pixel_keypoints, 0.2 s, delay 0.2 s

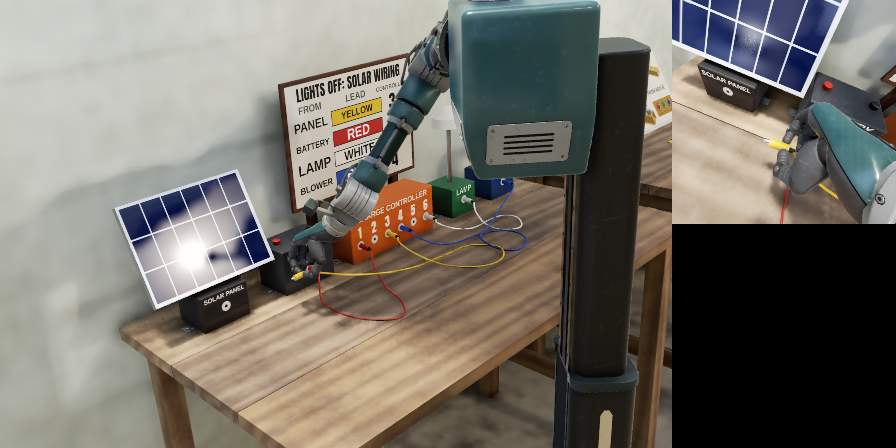R -72 117 1572, -17 98 13, -66 -21 72, 1, tips 18 36 105, 18 58 107, 6 45 64, -10 43 57, -21 42 52. Base. Camera 770, -8 -92 -37

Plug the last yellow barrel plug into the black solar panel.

R470511483458591491456588490t501507497i501493496m500500499r500500499l500500500 B500500500
